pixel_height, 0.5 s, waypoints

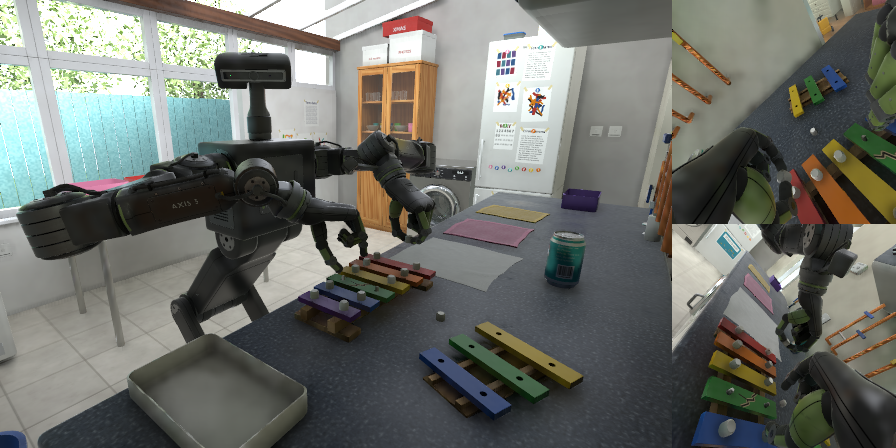R 25 245 627, 39 92 -5, 79 -31 52, 27, tips 15 18 125, 16 77 126, 6 44 75, -10 40 66, -21 39 60. L 155 250 720, 4 100 -6, -66 7 75, 3, tips 17 -33 106, 19 -59 109, 7 -45 63, -10 -43 55, -22 -42 51. Base. Camera 352, 0 28 96, 100 0 0

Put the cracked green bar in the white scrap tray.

R358264084458469509492t500505499i499494499m500500500r501500500l500501500 L409243102500500500497t501495497i501507496m500500500r500500500l500500500 B500500500
